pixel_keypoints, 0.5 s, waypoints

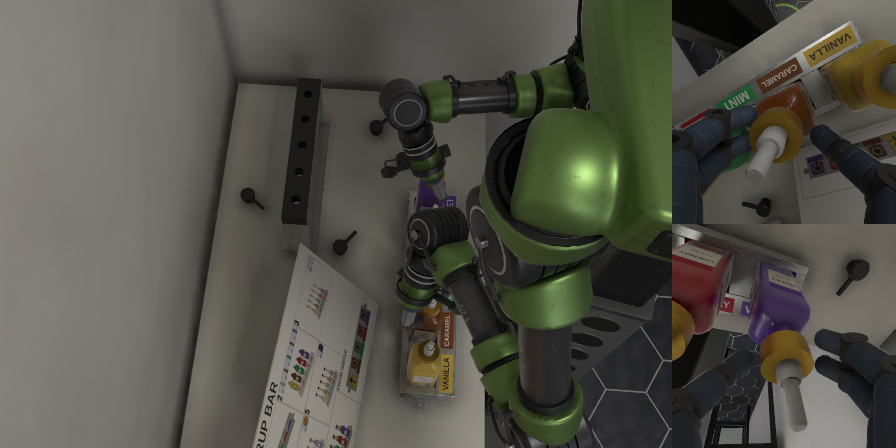R 193 -91 1526, 24 23 94, -33 -90 30, 47, tips 0 -33 145, 12 32 147, -12 32 147. L 169 151 1420, 23 39 89, -62 76 -17, 42, tips 0 29 145, 12 -29 147, -12 -29 147. Base. Camera 1548, -1 -41 -91

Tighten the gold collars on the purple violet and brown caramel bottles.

R588402500601450501590409499t500504500i500496500m500496500 L582589501582638501600602500t500497501i500504500m500503500 B500500500
